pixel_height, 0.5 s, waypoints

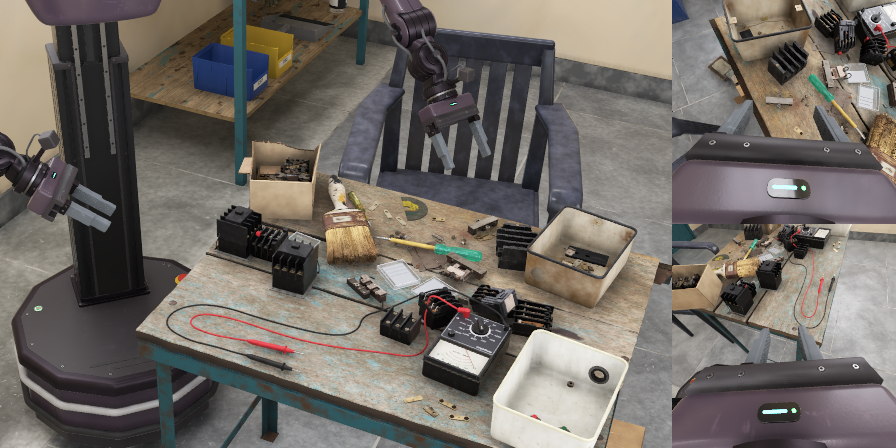R -353 921 1380, 84 54 1, 1 0 -100, 40. L 307 945 1681, 41 72 -56, -81 1 -59, 88. Camera 1086, 3 55 83, 100 -5 0

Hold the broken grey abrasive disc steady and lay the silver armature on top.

R104216164500503502500 L476160138501498502500
